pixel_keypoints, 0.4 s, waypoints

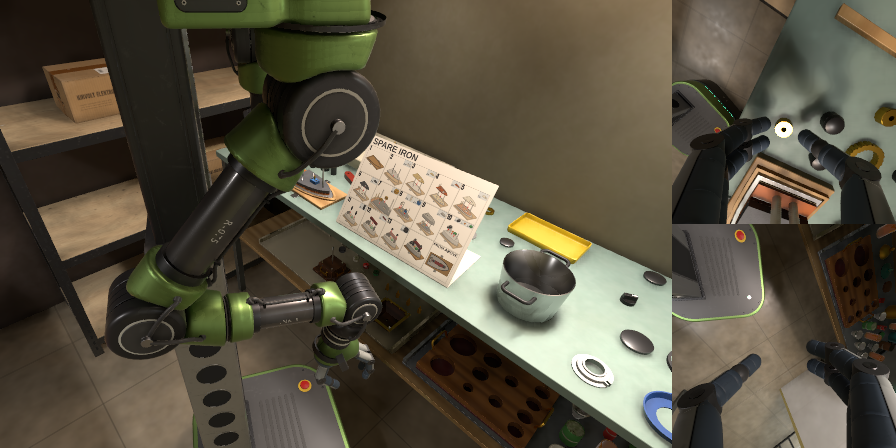R 28 326 871, 25 72 65, 91 -41 11, 49, tips 0 -34 146, 12 32 147, -12 32 147. L -246 -212 1541, -4 81 59, 38 -53 76, 30, tips 0 24 145, 12 -23 146, -12 -23 147. Base. Camera 775, 4 -81 -59

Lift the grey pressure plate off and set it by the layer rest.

R498681500497736500527713500t500500500i500500500m500500500 L441338452449378464434393443t500526500i500474500m500474500 B500500500
